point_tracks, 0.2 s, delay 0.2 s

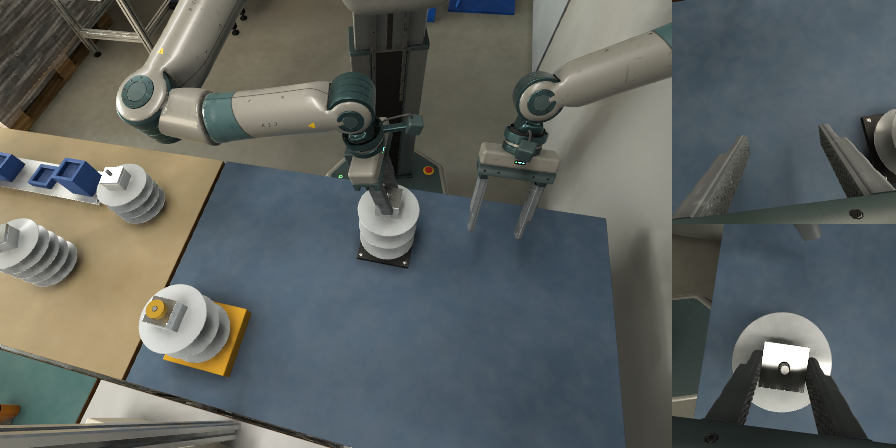R 110 -55 766, 33 49 81, -24 87 -43, 49. L 323 7 750, -4 84 55, -97 -17 19, 80. Camera 875, -10 -46 -88
0: (373.4, 160.1, 0.669)
1: (390.7, 182.7, 0.780)
2: (384.8, 210.5, 0.751)
10: (511.8, 172.4, 0.684)
11: (468.7, 222.1, 0.759)
12: (520.3, 230.4, 0.740)

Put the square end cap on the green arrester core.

0: (373.4, 160.6, 0.671)
1: (391.9, 177.3, 0.789)
2: (383.4, 217.2, 0.746)
10: (511.9, 172.6, 0.684)
11: (468.7, 222.3, 0.759)
12: (520.3, 230.6, 0.740)
